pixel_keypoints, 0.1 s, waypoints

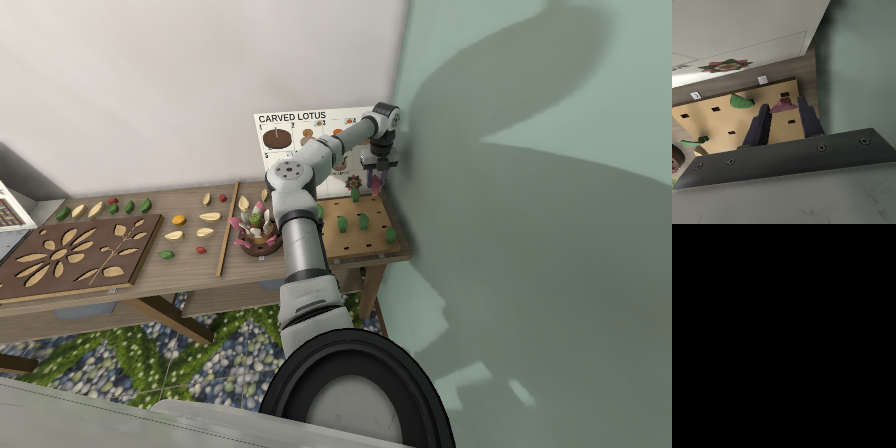R 139 -143 781, 1 68 74, 99 -13 10, 37. Base. Camera 1389, 0 -65 -76

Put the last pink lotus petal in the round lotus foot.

R538375448529430447540424460 B500501500
